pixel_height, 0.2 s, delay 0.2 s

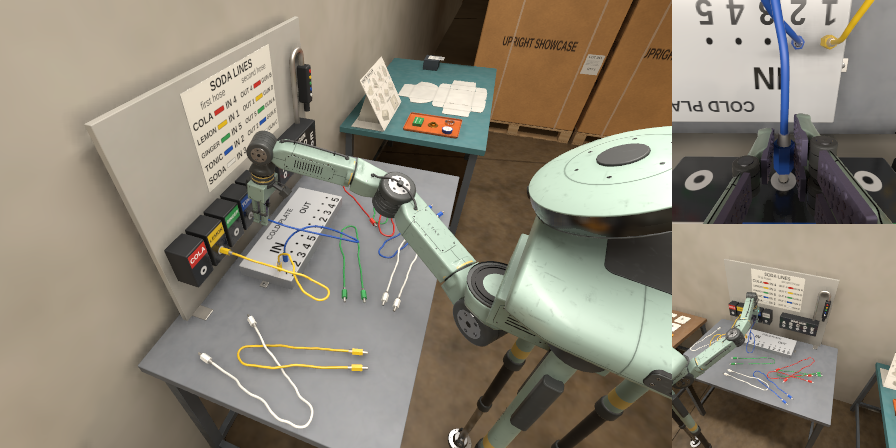R -230 715 844, -14 99 6, -35 0 -94, 16. Base. Camera 915, -1 66 75, 100 1 0

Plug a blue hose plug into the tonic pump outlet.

R259214200500500501484 B500500500
